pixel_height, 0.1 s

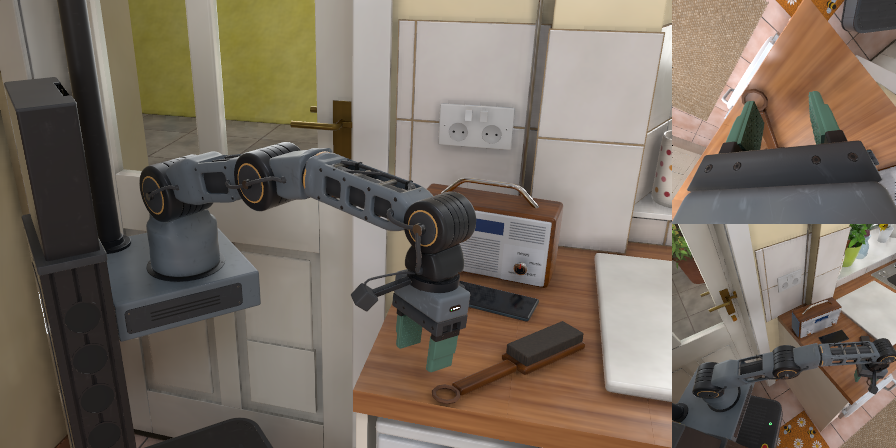R 117 546 806, -7 100 -4, -54 0 84, 56. Camera 602, 0 40 91, 100 1 0

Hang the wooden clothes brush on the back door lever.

R424347056500500500492
